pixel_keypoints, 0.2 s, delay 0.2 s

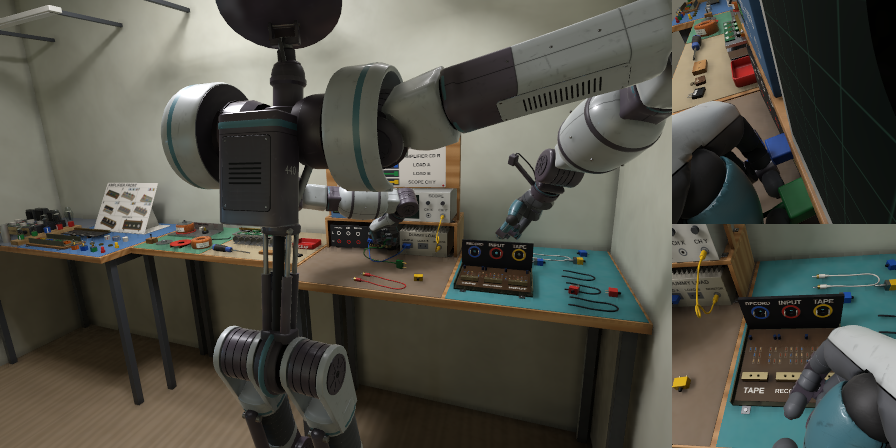R 450 42 1108, -54 79 29, 55 7 83, 10, tips 24 37 133, 26 80 135, 9 54 93. L 202 87 1671, 19 83 52, 92 4 -40, 3, tips 22 -43 133, 26 -76 135, 9 -56 79. Base. Camera 1383, -6 -97 -24

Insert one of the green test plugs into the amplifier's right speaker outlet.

R691469502660521499663521505t500500500i500500500m500500500 L544494502548530501546531498t504486493i503514493m500501501 B500500500
